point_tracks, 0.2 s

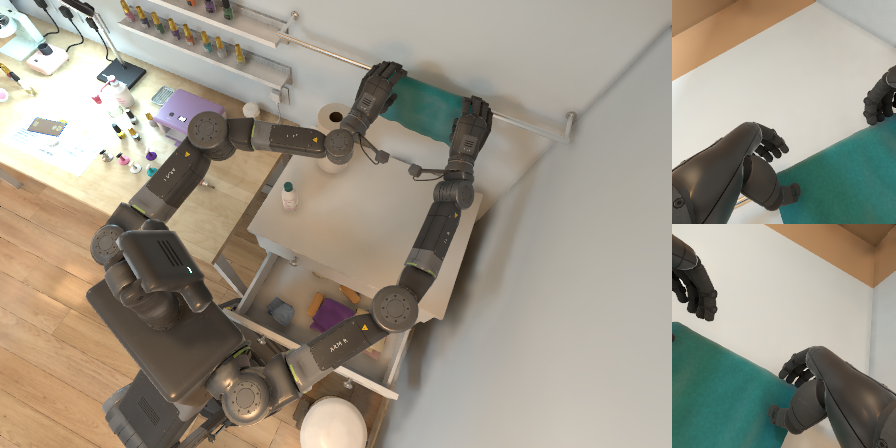R 313 -278 884, 18 -70 69, 19 -66 -72, 41, tips 15 19 124, 21 74 125, 4 75 125, -13 75 121, -27 77 110. L 152 -344 881, 58 -52 63, -19 66 73, 47, tips 15 -16 124, 21 -78 126, 4 -78 126, -12 -78 122, -28 -80 109. Base. Camera 1397, 5 -41 -91
0: (464.3, 137.3, 0.801)
1: (455.6, 122.0, 0.906)
2: (466.4, 100.4, 0.862)
3: (0.015, 0.019, 0.124)
4: (0.021, 0.074, 0.125)
5: (0.004, 0.075, 0.125)
6: (-0.013, 0.075, 0.121)
7: (-0.027, 0.077, 0.110)
10: (371.6, 99.2, 0.806)
11: (392.1, 97.0, 0.906)
12: (400.7, 71.6, 0.857)
13: (0.015, -0.016, 0.124)
14: (0.021, -0.078, 0.126)
15: (0.004, -0.078, 0.126)
16: (-0.012, -0.078, 0.122)
17: (-0.028, -0.080, 0.109)
base: (0.000, 0.000, 0.000)

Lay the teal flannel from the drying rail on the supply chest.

0: (464.3, 136.5, 0.805)
1: (455.5, 121.6, 0.910)
2: (466.2, 100.2, 0.867)
4: (0.022, 0.074, 0.125)
5: (0.004, 0.075, 0.126)
6: (-0.013, 0.075, 0.122)
10: (371.7, 99.1, 0.806)
11: (392.2, 96.9, 0.906)
12: (400.7, 71.5, 0.858)
